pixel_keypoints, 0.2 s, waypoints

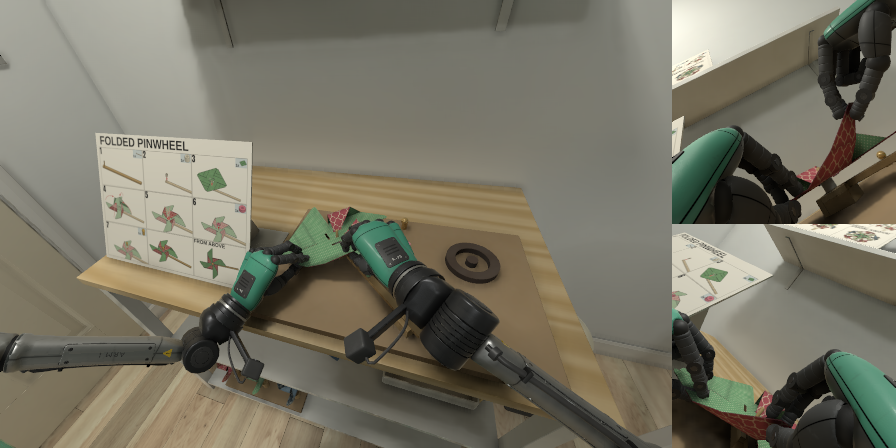R 30 48 458, -24 16 96, -35 -93 6, 1, tips 16 37 125, 24 54 125, 6 52 126, -10 40 66, -22 39 60. L -73 71 515, 59 -18 78, -18 92 35, 0, tips 15 -38 124, 25 -52 126, 6 -52 125, -10 -43 56, -22 -42 51. Base. Head 17 26. Camera 438, -7 -77 -64

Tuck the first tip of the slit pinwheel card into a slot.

R539518503516542500513530501t499501500i500498500m500498499r500500500l500500500 L413583502463558501464545500t501490496i497507497m499505498r500500500l501501501 B500500500
